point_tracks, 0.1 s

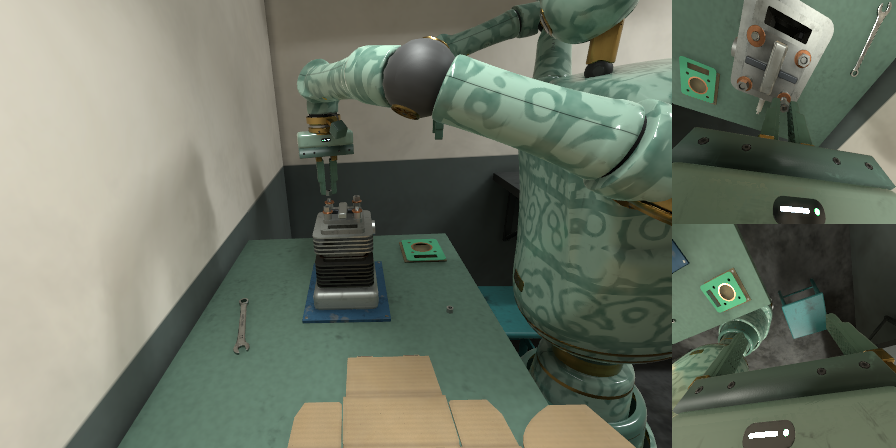R 297 -269 1029, 6 92 38, 19 -39 90, 110. L -17 -79 762, 6 92 38, -99 11 -10, 12. Base. Camera 458, -6 -92 -38
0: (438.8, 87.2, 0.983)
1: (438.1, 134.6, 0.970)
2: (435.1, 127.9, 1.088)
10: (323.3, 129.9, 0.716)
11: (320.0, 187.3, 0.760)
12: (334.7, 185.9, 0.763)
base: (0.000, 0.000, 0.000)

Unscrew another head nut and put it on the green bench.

0: (438.8, 87.1, 0.983)
1: (438.1, 134.5, 0.970)
2: (435.1, 127.9, 1.087)
10: (325.0, 128.7, 0.714)
11: (324.3, 186.0, 0.759)
12: (333.6, 185.2, 0.760)
